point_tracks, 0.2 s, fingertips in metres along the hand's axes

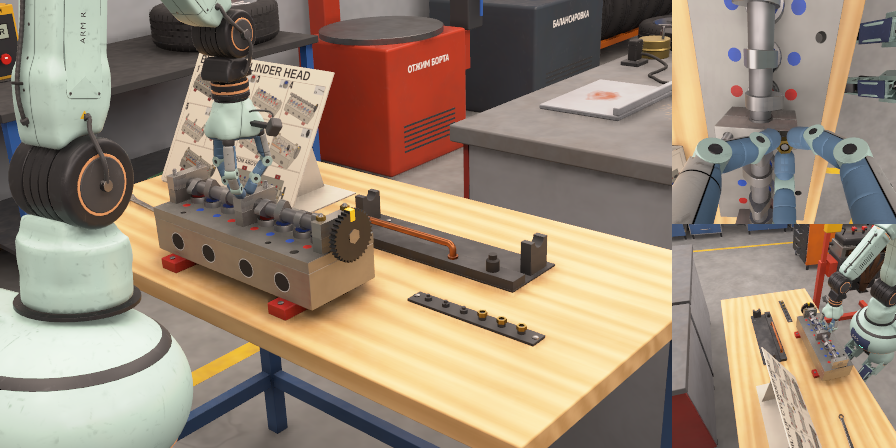R -154 -60 1465, 7 92 38, -94 19 -29, 9, tips 0 -12 146, 12 5 146, -11 7 146. Base. Camera 655, -6 -92 -38
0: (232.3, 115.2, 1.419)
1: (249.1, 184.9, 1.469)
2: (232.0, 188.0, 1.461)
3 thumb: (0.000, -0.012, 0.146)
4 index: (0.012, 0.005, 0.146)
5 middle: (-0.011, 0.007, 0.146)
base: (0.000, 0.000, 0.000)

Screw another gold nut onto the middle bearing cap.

0: (232.8, 115.8, 1.419)
1: (246.6, 186.9, 1.464)
2: (234.6, 187.2, 1.467)
3 thumb: (0.000, -0.007, 0.144)
4 index: (0.004, 0.003, 0.143)
5 middle: (-0.006, 0.002, 0.144)
